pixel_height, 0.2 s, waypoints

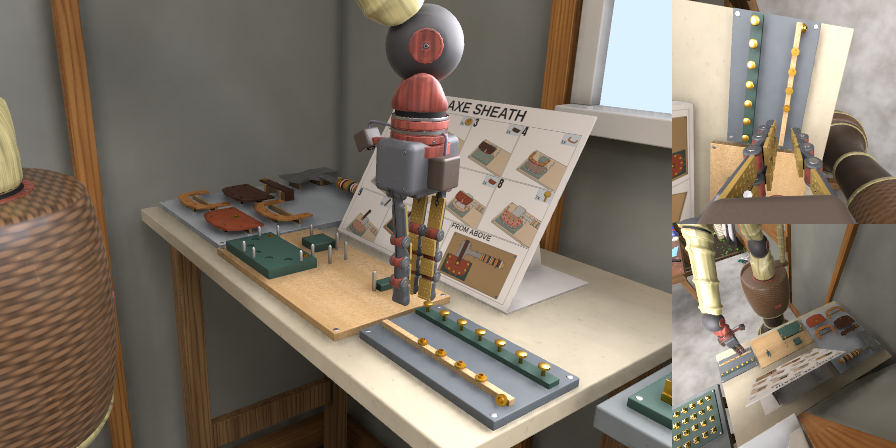R 91 296 661, -1 100 0, -71 -1 -71, 20. Base. Camera 371, 0 32 95, 100 0 0

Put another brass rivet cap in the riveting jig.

R421302059500516499500
